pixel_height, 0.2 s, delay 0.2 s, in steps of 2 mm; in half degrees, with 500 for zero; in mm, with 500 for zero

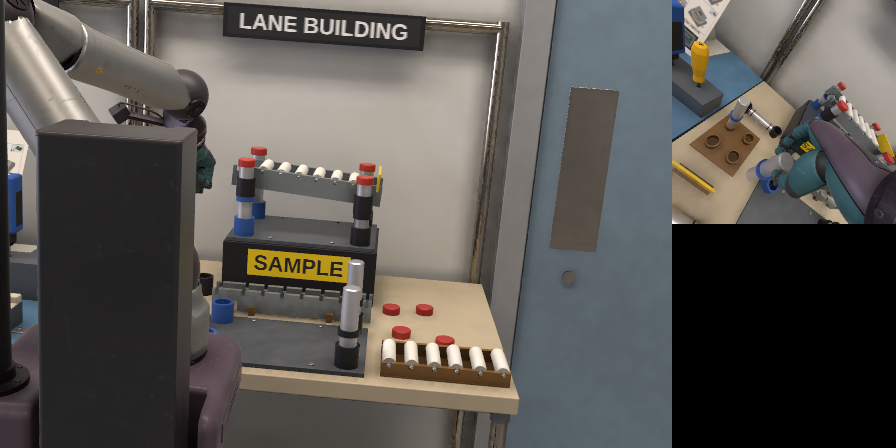R -244 337 1425, -1 100 1, -4 -1 100, 21, tips 15 29 124, 24 63 125, 6 65 125, -10 43 56, -22 42 51. Camera 1408, 2 23 97, 100 -7 0

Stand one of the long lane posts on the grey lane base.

R201225536498486500485t502514496i499493498m500494498r500500500l500500500
